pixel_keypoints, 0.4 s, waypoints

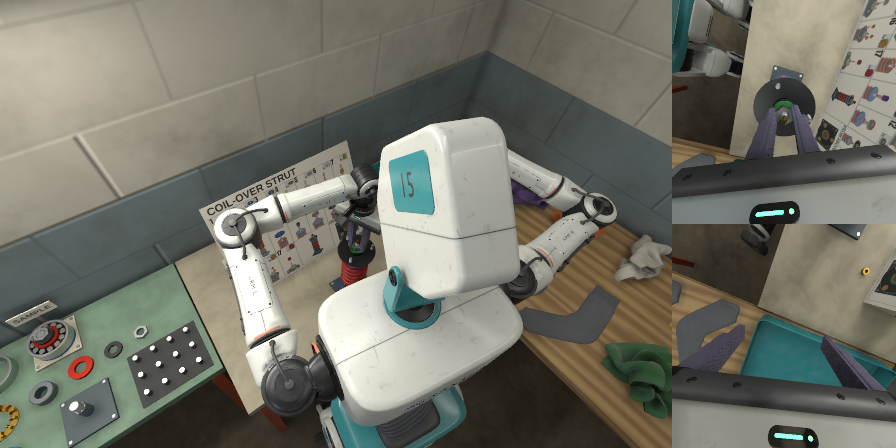R 363 -40 1080, -2 60 80, -76 -53 38, 128. L 62 59 981, -2 61 80, -86 -41 29, 25. Base. Camera 1856, 2 -61 -80

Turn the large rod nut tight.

R625440500 L524490500512523501529535498 B500500500
